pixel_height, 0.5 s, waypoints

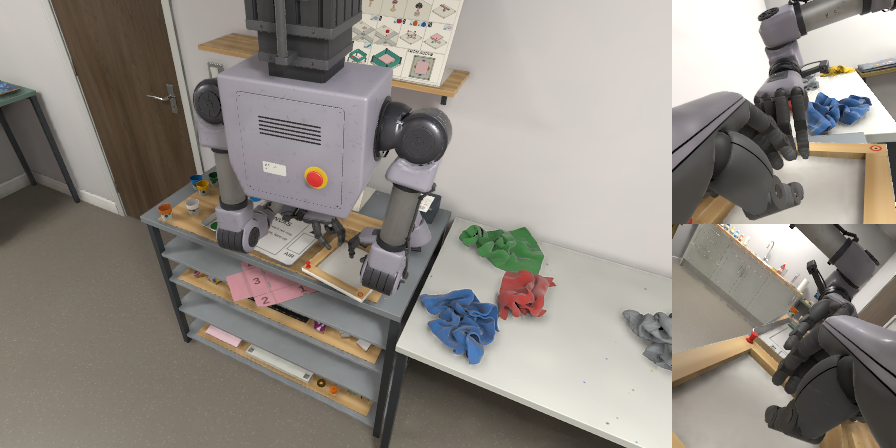R 92 934 1032, -39 91 12, -87 -41 27, 21, tips 14 29 124, 22 65 126, 5 65 125, -11 40 66, -27 37 60. L 12 908 1063, 40 81 -43, -91 42 -5, 22, tips 14 -28 124, 22 -65 125, 5 -65 125, -11 -40 66, -27 -38 59. Base. Camera 1019, 1 61 79, 100 -2 0

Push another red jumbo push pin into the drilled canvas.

R357255085499500500501t500500500i500500500m500500500r500500500l500500499 L333243110500500500501t500500500i500500500m500499500r500500500l500500499 B497455619
